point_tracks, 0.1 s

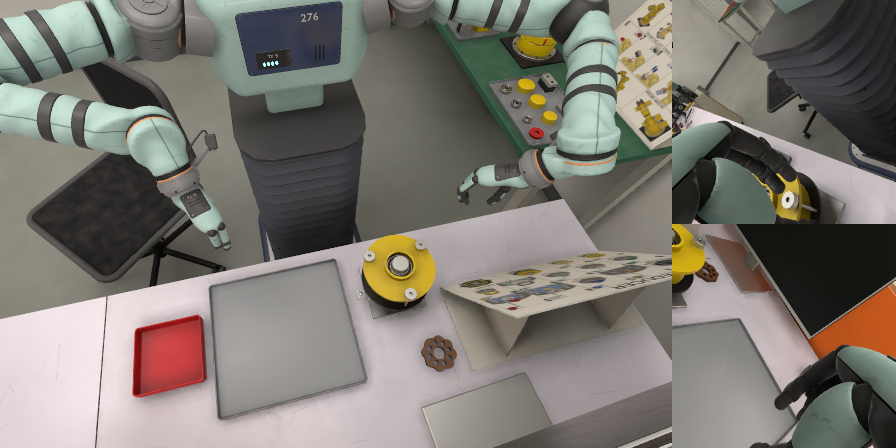R -210 23 664, -1 51 86, 55 72 -42, 20, tips 13 17 104, 13 62 106, 6 37 62. L 279 -50 712, -1 51 86, 98 16 -9, 33, tips 13 -16 105, 18 -62 105, 3 -62 105. Base. Camera 832, 1 -50 -86
0: (198.5, 198.4, 0.560)
1: (214.7, 227.9, 0.672)
2: (223.9, 244.0, 0.655)
3: (0.013, 0.017, 0.104)
4: (0.013, 0.062, 0.106)
5: (0.006, 0.037, 0.062)
10: (502.9, 156.5, 0.608)
11: (491.9, 199.5, 0.709)
12: (464.2, 195.2, 0.714)
13: (0.013, -0.016, 0.105)
14: (0.018, -0.062, 0.105)
15: (0.003, -0.062, 0.105)
base: (0.000, 0.000, 0.000)

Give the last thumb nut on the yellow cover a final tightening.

0: (198.2, 198.8, 0.560)
1: (214.5, 228.1, 0.672)
2: (223.8, 244.4, 0.655)
10: (504.1, 156.5, 0.609)
11: (493.0, 199.3, 0.710)
12: (465.2, 195.4, 0.714)
13: (0.013, -0.017, 0.105)
14: (0.017, -0.062, 0.105)
15: (0.003, -0.061, 0.105)
base: (0.000, 0.000, 0.001)
